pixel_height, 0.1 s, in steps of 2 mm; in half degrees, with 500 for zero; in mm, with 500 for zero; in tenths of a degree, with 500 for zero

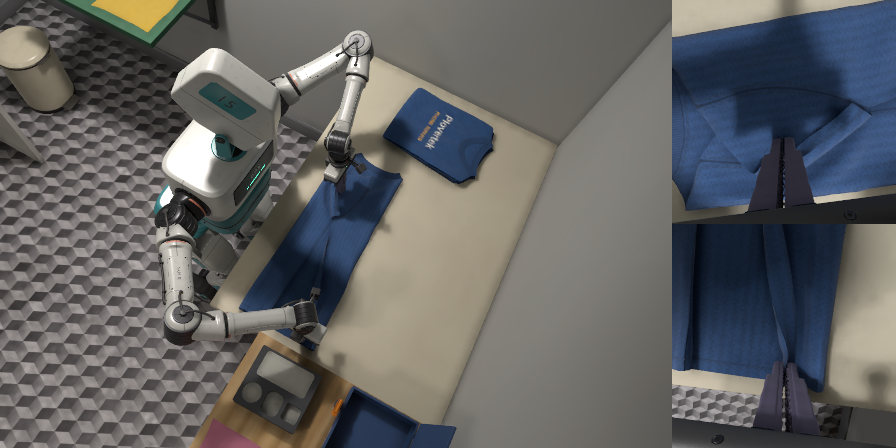R 43 1601 330, 0 100 0, 87 0 -48, 4. L 164 1595 834, 13 99 -7, -49 0 -87, 3. Base. Camera 2405, 8 91 40, 100 -9 0

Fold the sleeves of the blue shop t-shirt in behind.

R300335402500500500496 L340187404501500500497
